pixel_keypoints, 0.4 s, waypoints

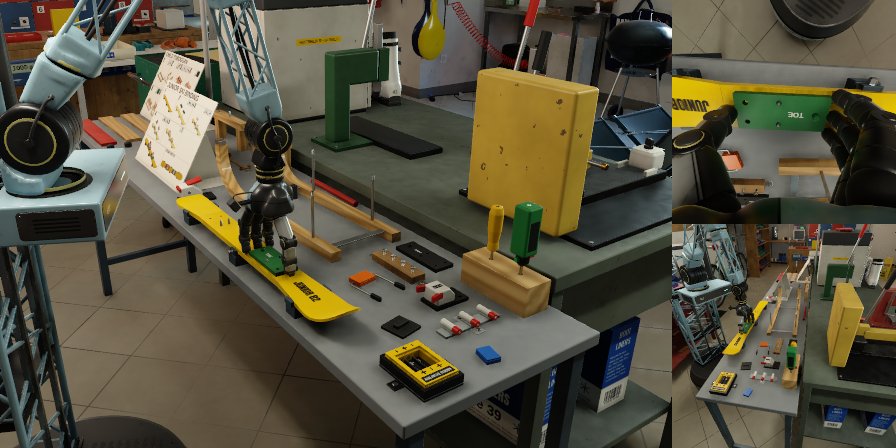R -143 66 1485, -1 92 39, -55 -33 77, 124, tips 0 -77 176, 30 70 178, 0 71 178, -30 70 177. Base. Camera 722, 0 -92 -40

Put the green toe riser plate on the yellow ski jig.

R434467500453560498420524502t500499500i500501500m500501500r500501500 B500500500
